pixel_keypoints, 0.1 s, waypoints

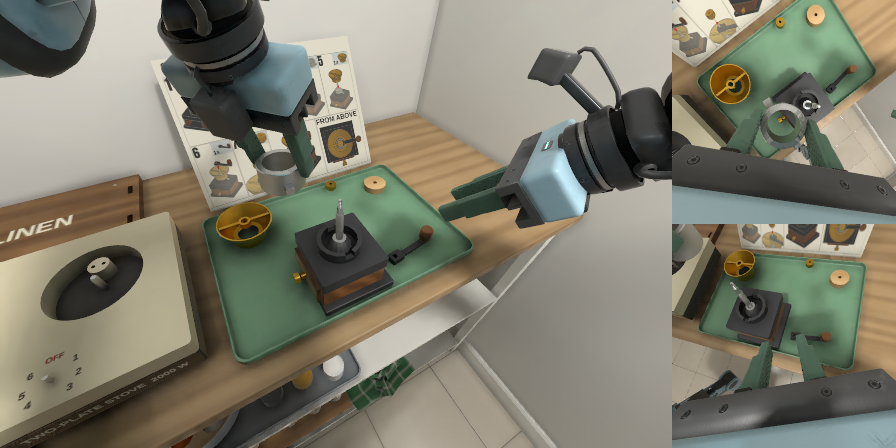R 152 -27 339, -52 24 82, 60 -58 55, 32. L -65 -76 314, 14 43 89, 92 28 -27, 55. Base. Head -2 46. Camera 418, 0 -69 -72

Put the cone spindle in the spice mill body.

R778403490640484490654448497 L451272549506420539457402528 B500500500 E500499
